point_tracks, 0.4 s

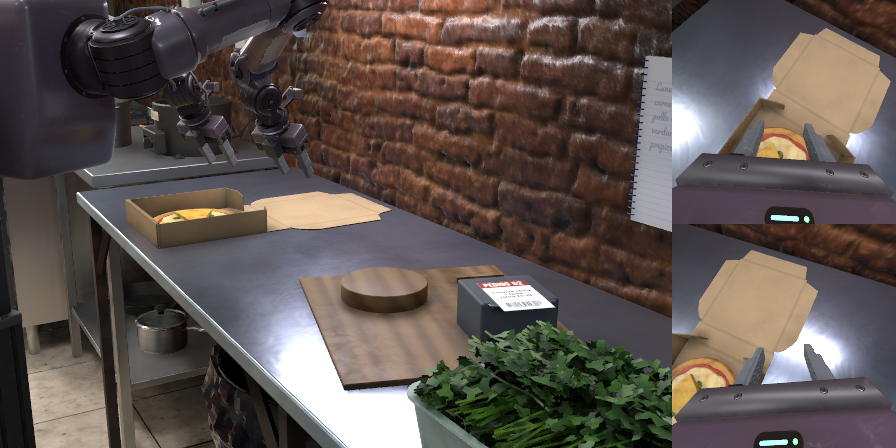R -88 -119 1807, 31 67 68, 84 15 -53, 56. L -268 -151 1922, 31 67 68, 84 14 -53, 56. Base. Camera 519, -1 -96 -27
0: (275.4, 127.9, 1.726)
1: (281.2, 166.7, 1.827)
2: (309.2, 170.7, 1.788)
10: (198.2, 119.5, 1.841)
11: (232.7, 159.8, 1.902)
12: (207.9, 156.4, 1.942)
base: (0.000, 0.000, 0.000)

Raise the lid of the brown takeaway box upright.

0: (274.8, 127.7, 1.727)
1: (280.6, 166.6, 1.828)
2: (308.6, 170.4, 1.788)
10: (197.7, 119.6, 1.842)
11: (232.2, 159.8, 1.903)
12: (207.4, 156.5, 1.943)
base: (0.024, 0.093, -0.134)
